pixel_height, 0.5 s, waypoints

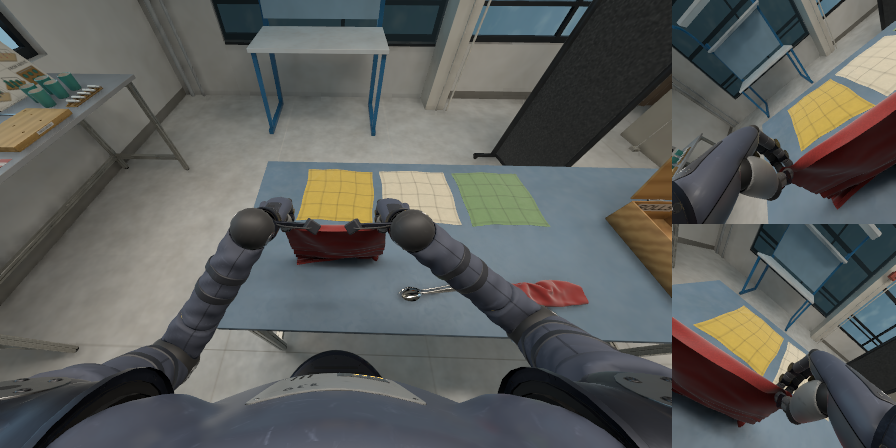R 121 502 351, 1 99 14, 2 -14 99, 0, tips 16 43 122, 21 56 125, 4 55 124, -13 52 121, -28 54 110. L -128 501 354, 0 99 15, -2 15 -99, 0, tips 15 -43 122, 21 -56 125, 4 -56 124, -13 -52 122, -28 -54 109. Base. Head 0 54. Camera 716, 0 81 58, 100 0 0

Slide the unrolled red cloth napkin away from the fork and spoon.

R382199281505500500500t501505498i499495499m500499499r500500500l500500500 L286198282505500500500t501494498i500506498m500502499r500500500l500500500 B500500500 E500500
